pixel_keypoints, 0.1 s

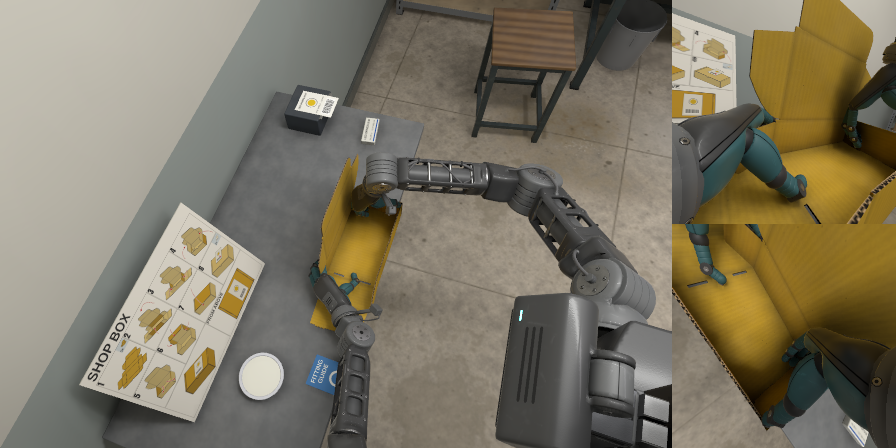R 117 -41 1264, 52 20 83, -85 20 49, 80, tips 15 -5 124, 21 90 126, 4 90 125, -11 92 121. L 6 119 1230, 21 -43 88, 84 54 6, 68, tips 24 -5 121, 21 -89 125, 4 -89 125, -12 -89 122. Base. Camera 1973, -8 -44 -89

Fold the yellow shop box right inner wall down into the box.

R524459485560472489530482484t500511501i500499500m500500500r498497500 L494610509517587511487557508t469506496i501503501m500500500r500500500 B500500500
